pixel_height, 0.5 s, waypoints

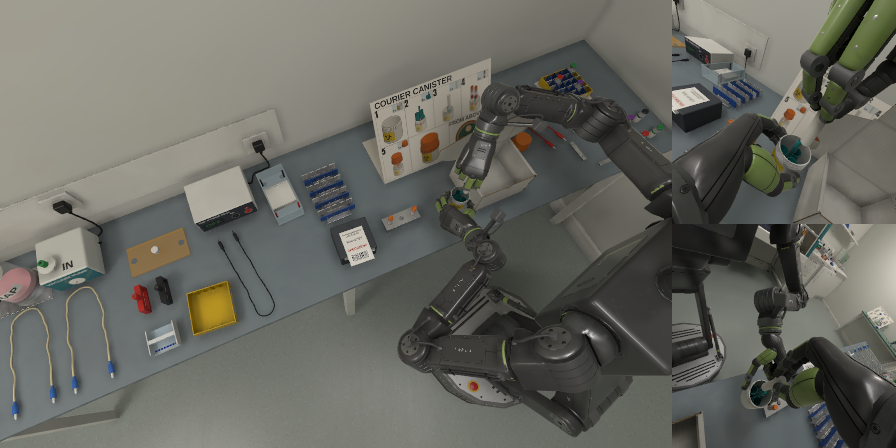R 320 893 478, 1 100 -1, -37 -1 -93, 6, tips 15 35 124, 24 56 125, 6 57 125, -10 43 56, -22 42 51. L 313 1005 477, 33 52 79, 93 -3 -37, 48, tips 15 -15 124, 24 -78 125, 6 -78 125, -10 -43 56, -22 -42 51. Base. Camera 1183, -4 93 38, 100 4 0

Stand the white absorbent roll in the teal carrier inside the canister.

R472183275500500507494t499507498i499498499m500495498r500499500l500500500 L457199178500500500485t504460487i498521496m500520493r500500500l500500500 B500500500
